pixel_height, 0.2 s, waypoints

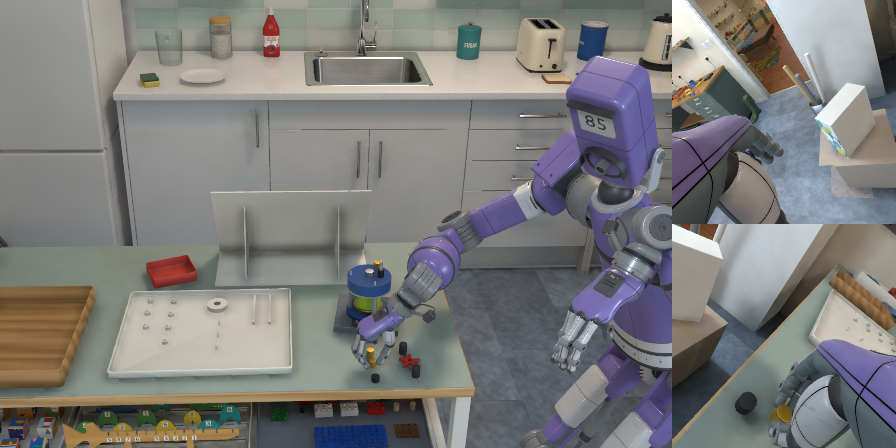R 107 1140 1486, 0 100 0, -99 0 -15, 13, tips 16 36 122, 23 64 125, 6 63 124, -10 40 63. L 413 772 1051, 0 100 0, 83 0 56, 96, tips 15 12 123, 21 -106 124, 4 -106 125, -13 -107 122. Base. Camera 1169, 1 47 88, 100 -2 0

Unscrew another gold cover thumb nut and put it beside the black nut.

R374344072500505500514t499488503i501502501m500504502r500500503 L584345397 B500500500
